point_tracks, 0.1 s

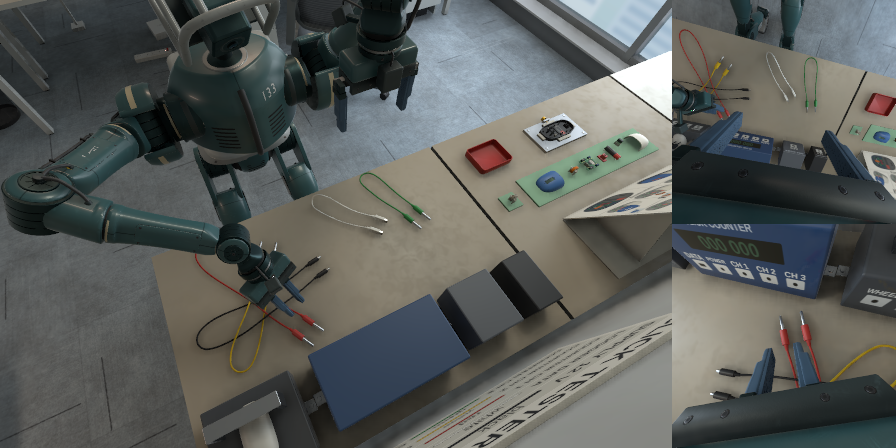R -95 179 759, 47 68 56, -56 72 -41, 27. L 64 -197 602, 1 49 87, 90 -39 22, 110. Base. Camera 813, 0 -49 -87
0: (260.4, 270.7, 0.693)
1: (298.8, 294.9, 0.769)
2: (285.9, 312.0, 0.750)
10: (378.5, 47.5, 0.497)
11: (402.7, 100.1, 0.616)
12: (338.3, 123.5, 0.588)
base: (0.000, 0.000, 0.000)

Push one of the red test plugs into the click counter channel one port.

0: (268.3, 280.2, 0.713)
1: (305.1, 302.9, 0.788)
2: (292.7, 319.8, 0.769)
10: (378.6, 47.6, 0.497)
11: (402.8, 100.2, 0.616)
12: (338.5, 123.6, 0.588)
